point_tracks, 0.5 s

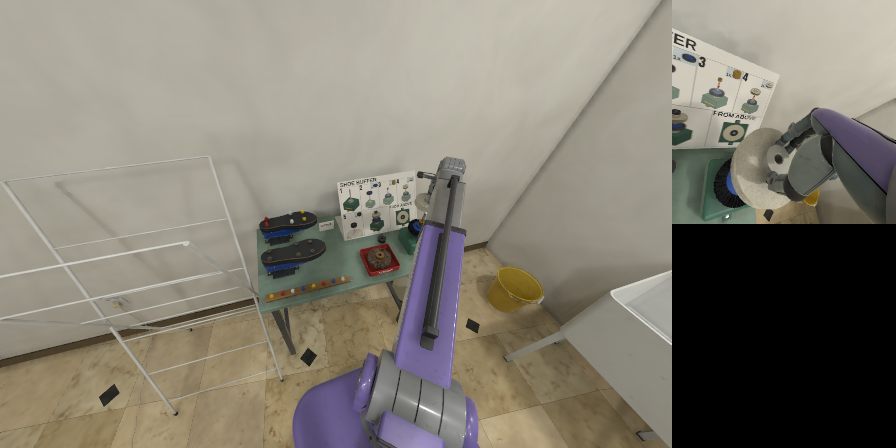R 398 -112 940, 0 71 70, 37 -65 66, 33, tips 15 19 122, 24 68 123, 7 67 123, -8 29 65, -17 31 57. Base. Camera 881, 0 -71 -70
0: (439.4, 171.2, 0.855)
1: (429.3, 199.9, 0.922)
2: (430.5, 192.7, 0.957)
3: (0.015, 0.019, 0.122)
4: (0.024, 0.068, 0.123)
5: (0.007, 0.067, 0.123)
6: (-0.008, 0.029, 0.065)
7: (-0.017, 0.031, 0.057)
base: (0.000, 0.000, 0.000)

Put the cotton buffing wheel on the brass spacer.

0: (438.3, 176.8, 0.872)
1: (428.8, 203.6, 0.944)
2: (429.6, 198.3, 0.969)
3: (0.016, 0.030, 0.120)
4: (0.024, 0.062, 0.122)
5: (0.006, 0.062, 0.122)
6: (-0.008, 0.029, 0.064)
7: (-0.016, 0.031, 0.059)
